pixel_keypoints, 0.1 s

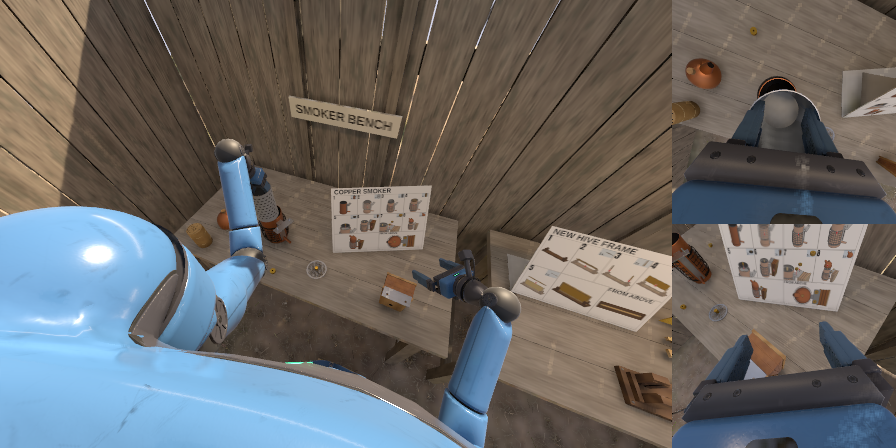R 297 143 709, -30 -16 94, 92 -31 24, 94. L -282 -128 840, 7 32 94, 98 16 -13, 53. Base. Head 23 52. Camera 904, 0 -61 -79

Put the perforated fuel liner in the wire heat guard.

R623589500 L408422500433450500413446501 B500500500
